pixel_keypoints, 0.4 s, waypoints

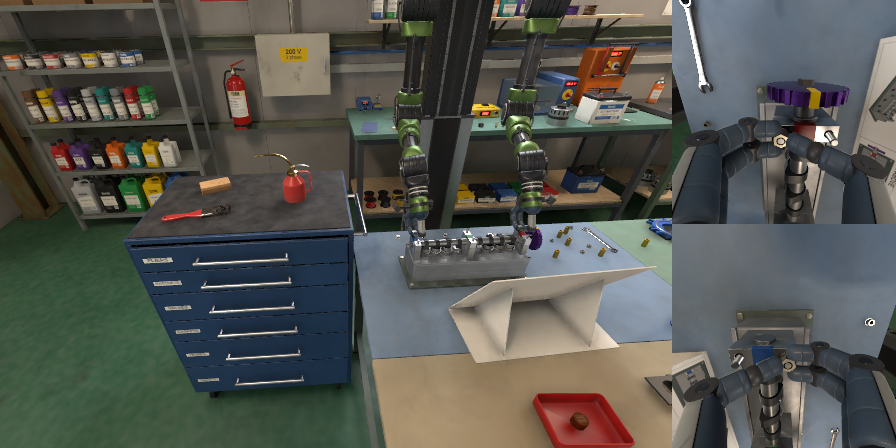R 270 39 1101, 2 83 55, -14 -54 83, 2, tips 0 -9 128, 12 11 130, -12 10 130. L 640 20 1117, 1 83 56, 0 56 -83, 3, tips 0 10 128, 12 -11 130, -12 -8 130. Base. Camera 802, -2 -83 -56

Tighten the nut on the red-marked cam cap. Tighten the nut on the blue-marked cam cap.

R582470499580519496575512502t500498501i500503500m500503500 L693463498686512494679503501t500507501i500495500m500492500 B500500500
